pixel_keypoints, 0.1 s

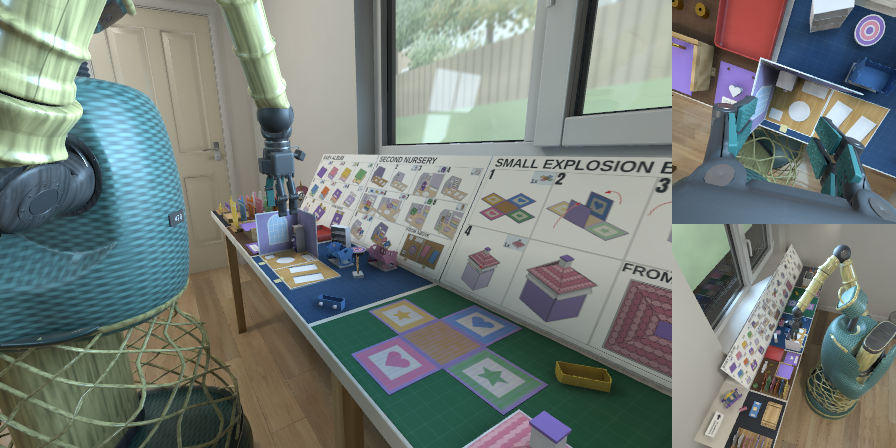R -146 -50 849, 0 92 39, 51 34 -79, 76. Camera 304, -5 -97 -24

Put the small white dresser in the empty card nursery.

R457397525451457515468469521
